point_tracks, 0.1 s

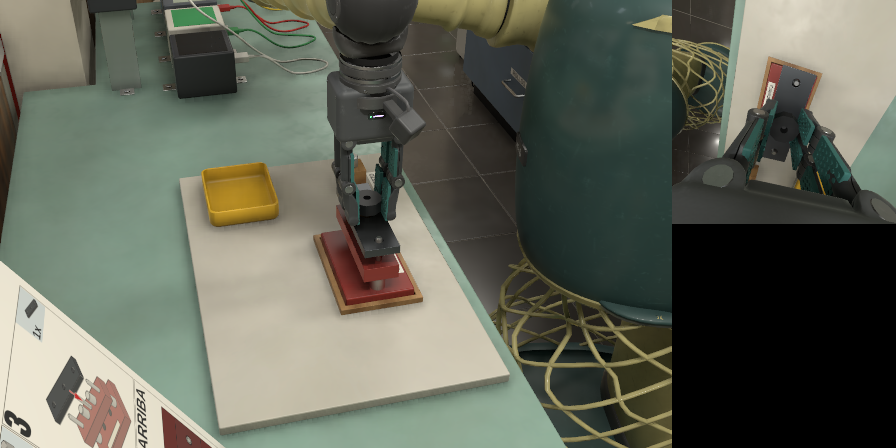R 35 -30 913, 0 81 58, -97 14 -19, 28. Camera 623, 0 -81 -58
0: (368.5, 100.5, 0.843)
1: (386.8, 193.8, 0.917)
2: (345.1, 199.4, 0.908)

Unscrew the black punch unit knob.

0: (368.5, 100.8, 0.843)
1: (394.1, 193.1, 0.919)
2: (337.7, 200.7, 0.907)
